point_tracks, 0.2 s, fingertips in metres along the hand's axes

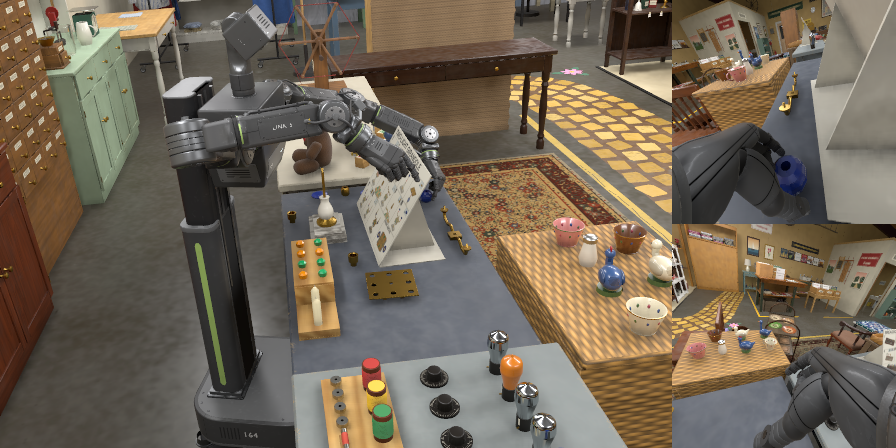R 136 -108 1411, 34 58 74, 81 22 -54, 53, tips 12 -5 104, 12 84 105, 5 37 62, -8 34 55, -18 33 50. L 304 -100 2181, -31 93 19, -58 -34 74, 39, tips 13 -4 104, 13 -74 105, 5 -37 62, -8 -34 56, -18 -33 50. Base. Camera 961, -7 -89 -46
0: (381.9, 136.1, 1.322)
1: (383.5, 170.5, 1.431)
2: (412.3, 176.3, 1.392)
3 thumb: (0.012, -0.005, 0.104)
4 index: (0.012, 0.084, 0.105)
5 middle: (0.005, 0.037, 0.062)
6 ring: (-0.008, 0.034, 0.055)
7 little: (-0.018, 0.033, 0.050)
10: (437.3, 159.3, 2.159)
11: (419.4, 190.6, 2.203)
12: (431.3, 195.9, 2.160)
13 thumb: (0.013, -0.004, 0.104)
14 index: (0.013, -0.074, 0.105)
15 middle: (0.005, -0.037, 0.062)
16 ring: (-0.008, -0.034, 0.056)
17 little: (-0.018, -0.033, 0.050)
base: (0.000, 0.000, 0.000)

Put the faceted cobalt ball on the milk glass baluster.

0: (381.8, 136.1, 1.322)
1: (383.4, 170.4, 1.431)
2: (412.3, 176.3, 1.392)
4 index: (0.012, 0.083, 0.105)
5 middle: (0.005, 0.037, 0.061)
7 little: (-0.018, 0.033, 0.049)
10: (437.4, 159.5, 2.160)
11: (419.5, 190.8, 2.204)
12: (431.4, 196.1, 2.160)
13 thumb: (0.013, -0.005, 0.104)
14 index: (0.013, -0.074, 0.106)
